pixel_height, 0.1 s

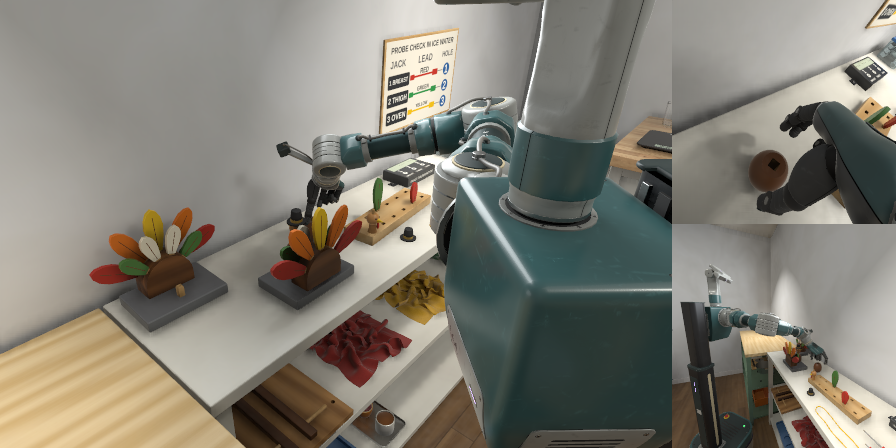R -56 531 1041, -26 97 5, 20 0 98, 80, tips 15 -1 125, 24 94 125, 6 94 125, -10 40 66, -21 39 59. Base. Camera 619, 0 48 88, 100 0 0

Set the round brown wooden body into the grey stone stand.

R312215071500500500492t500503500i500495500m500495500r500500500l500500500 B500500500
